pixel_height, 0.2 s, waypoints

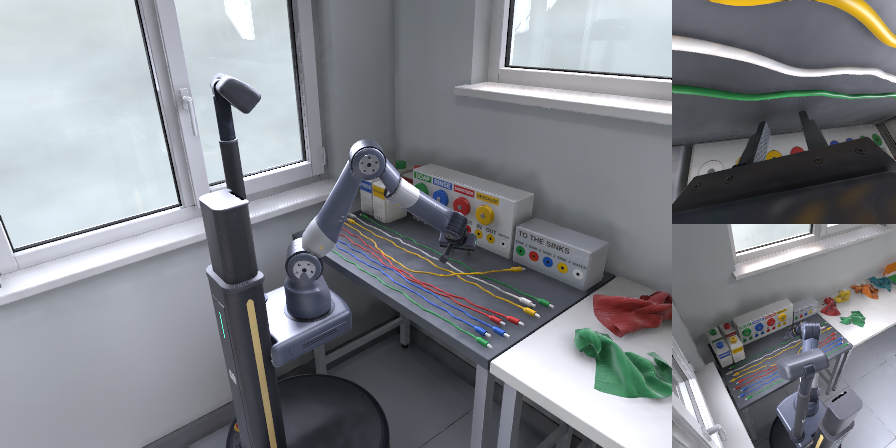R 376 793 1433, 28 74 62, -91 0 41, 44. Base. Camera 812, -3 42 91, 100 6 0

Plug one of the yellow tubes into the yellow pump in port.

R460250019500481500500 B500500500
